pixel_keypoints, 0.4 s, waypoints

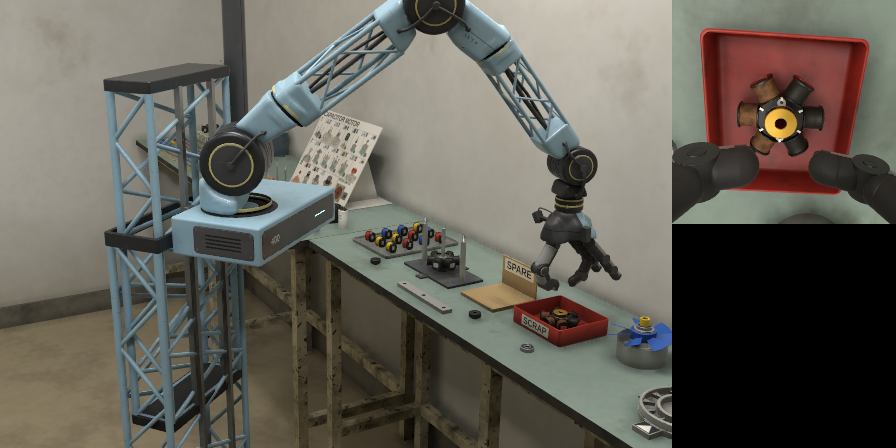R 501 137 1888, 1 95 30, 89 -15 44, 31, tips 0 -28 158, 30 125 157, 0 26 160, -30 125 157. Base. Camera 793, -1 -96 -30

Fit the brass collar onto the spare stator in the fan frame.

R726553510714632509731625509t500500500i500500500m500499500r500500500 B500500500
